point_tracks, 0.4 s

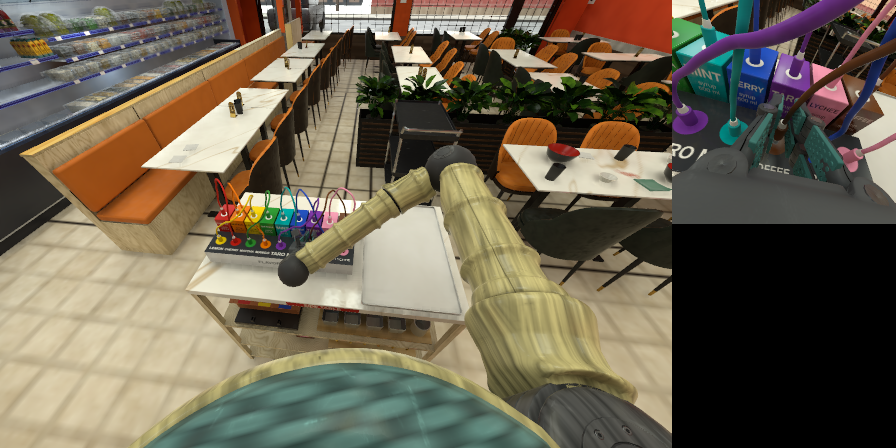R -95 55 867, 10 -32 94, 99 8 -7, 14. Base. Head -11 46. Camera 1688, 0 -70 -72
0: (301.9, 252.3, 0.754)
1: (304.8, 237.6, 0.869)
2: (313.9, 238.4, 0.866)
base: (0.000, 0.000, 0.000)
head: (-0.196, 0.801)

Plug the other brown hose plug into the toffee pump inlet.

0: (303.0, 254.1, 0.765)
1: (307.5, 239.5, 0.878)
2: (312.8, 240.0, 0.877)
